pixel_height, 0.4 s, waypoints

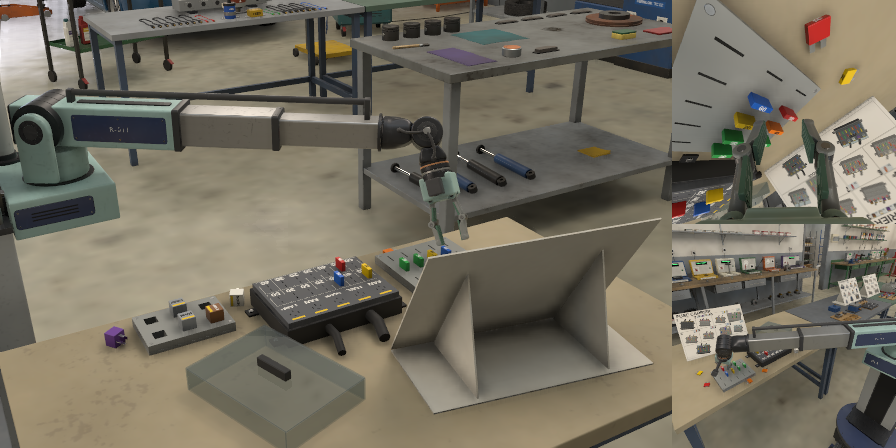R 234 734 1507, 21 85 -47, 90 -36 -25, 43. Base. Camera 812, -1 42 91, 100 2 0

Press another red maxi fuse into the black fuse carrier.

R485230063463484543500 B500500500
